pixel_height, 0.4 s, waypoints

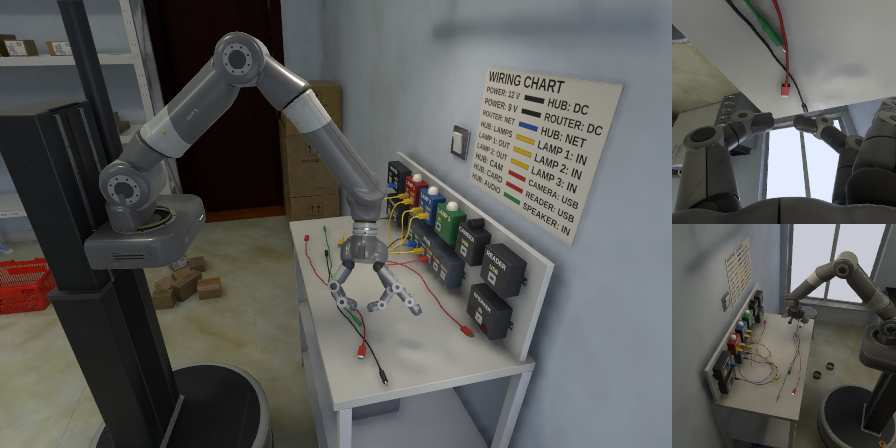R 58 574 690, -4 87 -48, 98 -4 -17, 23, tips 0 -24 158, 30 123 158, 0 22 160, -30 125 157. Camera 671, 0 45 89, 100 1 0

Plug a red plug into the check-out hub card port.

R362322075498515500501t500500500i500501499m500500500r500500500
